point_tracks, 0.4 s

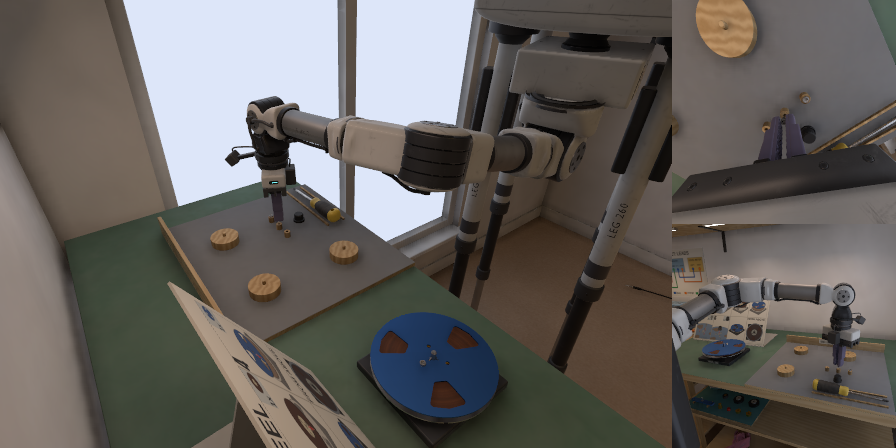R -129 -23 896, 1 84 54, -13 -54 83, 7. Camera 520, -1 -84 -55
0: (272.2, 163.7, 0.831)
1: (277.6, 215.9, 0.884)
2: (277.5, 209.7, 0.907)

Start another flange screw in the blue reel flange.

0: (286.3, 155.0, 0.760)
1: (291.6, 211.3, 0.817)
2: (291.1, 206.3, 0.834)
